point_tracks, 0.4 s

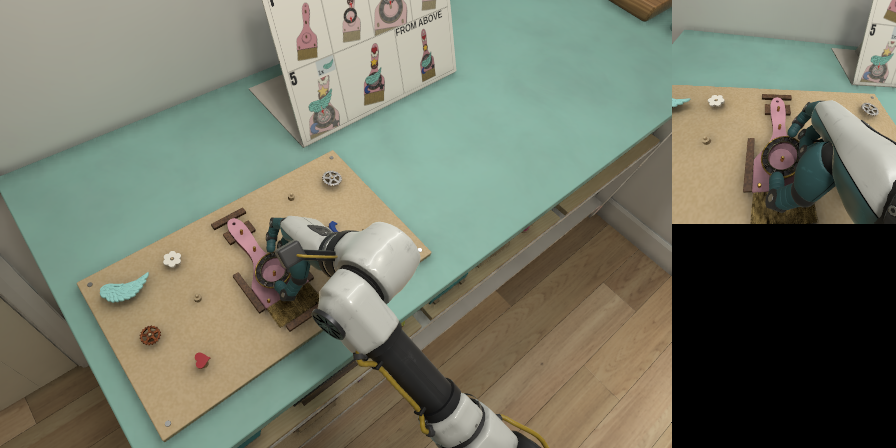R -94 67 712, -53 57 62, -28 -81 51, 33, tips 16 14 110, 16 79 109, 6 45 62, -10 43 56, -22 42 51. Base. Camera 670, 10 -55 -83
0: (312.4, 222.0, 0.637)
1: (275.5, 284.1, 0.699)
2: (268.1, 253.4, 0.726)
3: (0.016, 0.014, 0.110)
4: (0.016, 0.079, 0.109)
5: (0.006, 0.045, 0.062)
6: (-0.010, 0.043, 0.056)
7: (-0.022, 0.042, 0.051)
base: (0.000, 0.000, 0.000)

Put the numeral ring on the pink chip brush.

0: (312.6, 224.8, 0.645)
1: (275.6, 281.5, 0.711)
2: (270.2, 259.7, 0.730)
3: (0.015, 0.021, 0.109)
4: (0.016, 0.072, 0.108)
5: (0.006, 0.045, 0.063)
6: (-0.010, 0.043, 0.055)
7: (-0.021, 0.041, 0.052)
